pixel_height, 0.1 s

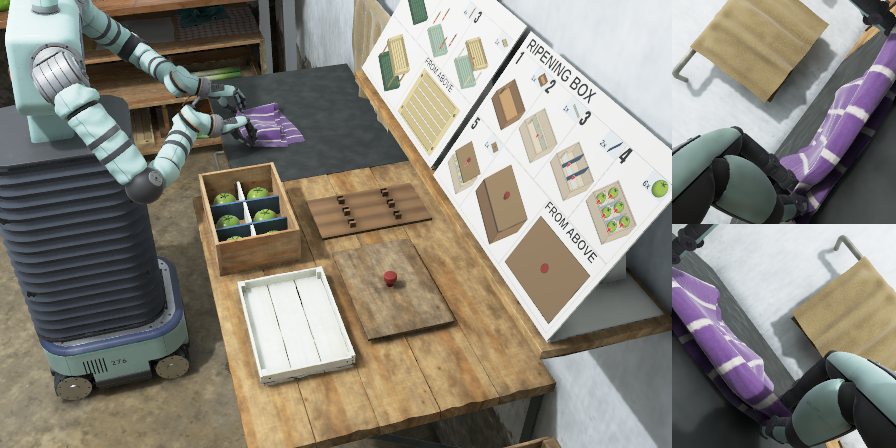R -243 1117 1760, 48 87 14, 77 -49 40, 0, tips 12 28 105, 15 40 105, 6 39 106. L -294 1119 1936, 48 87 14, -87 49 -7, 0, tips 13 -27 105, 18 -40 105, 3 -40 105. Base. Camera 1149, 0 63 78, 100 0 0

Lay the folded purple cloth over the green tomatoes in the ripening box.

R246142024501500497500t502523492i502489495m498493496 L235112023501500497499t502479492i498513494m501507496 B500500500
